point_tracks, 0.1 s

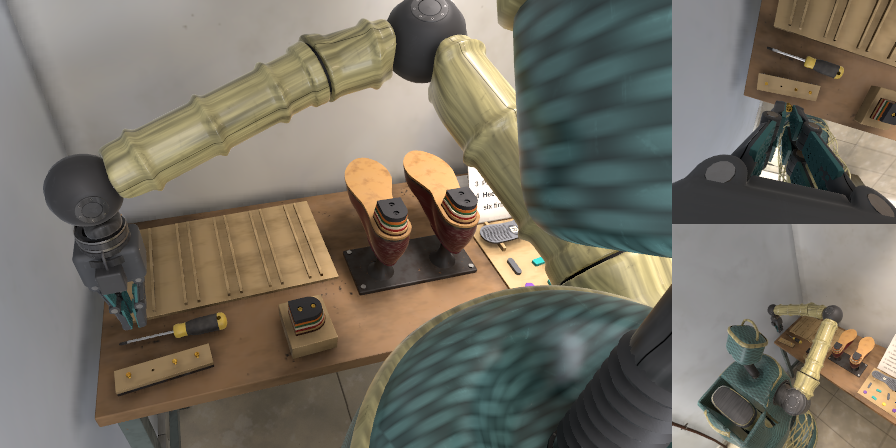R -309 129 747, -3 73 68, 96 -17 23, 8. Base. Camera 822, 3 -74 -67
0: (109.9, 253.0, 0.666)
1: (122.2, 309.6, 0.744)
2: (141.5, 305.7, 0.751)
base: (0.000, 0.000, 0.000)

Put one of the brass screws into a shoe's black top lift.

0: (133.1, 225.6, 0.658)
1: (144.3, 285.5, 0.737)
2: (161.8, 282.2, 0.743)
